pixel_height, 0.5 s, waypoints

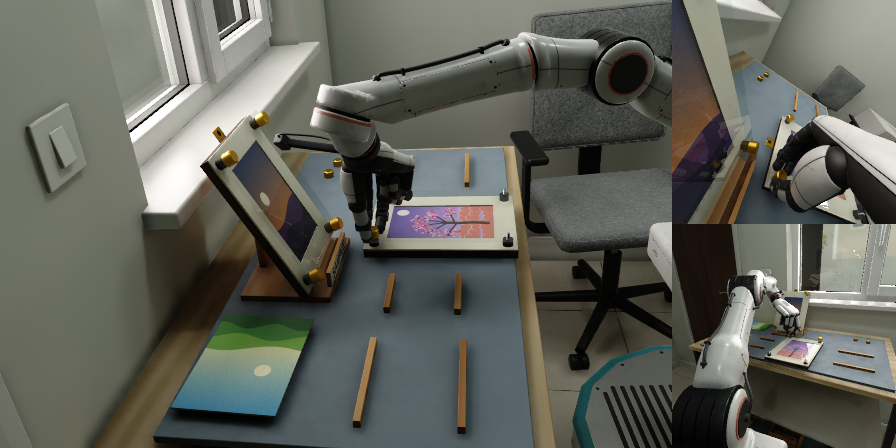R 3 563 1048, -1 100 -1, 34 2 94, 13, tips 23 48 177, 34 81 177, 10 85 179, -14 61 79, -31 60 73. Base. Camera 632, -5 47 88, 99 10 0

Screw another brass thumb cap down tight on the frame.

R370227067499500500509t500495500i500506500m500506500r500500501l501499501 B500500500
